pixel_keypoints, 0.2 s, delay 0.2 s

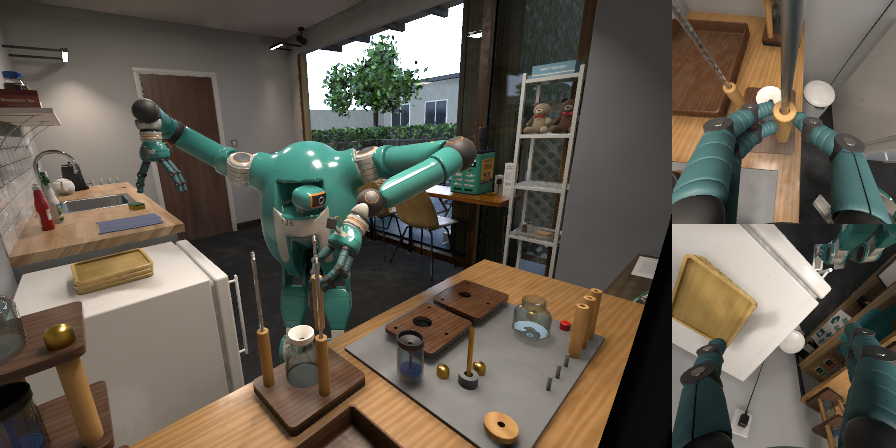R -559 -113 1039, 4 96 28, 99 0 -15, 126, tips 0 -75 146, 12 74 147, -12 74 147. L -38 131 753, -54 79 -31, -67 -17 73, 15, tips 0 17 146, 12 -17 147, -12 -14 146. Base. Camera 1315, -5 -96 -28

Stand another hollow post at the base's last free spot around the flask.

R318389500 L511555518481614511487619526t500492497i500508497m500502500 B500500500
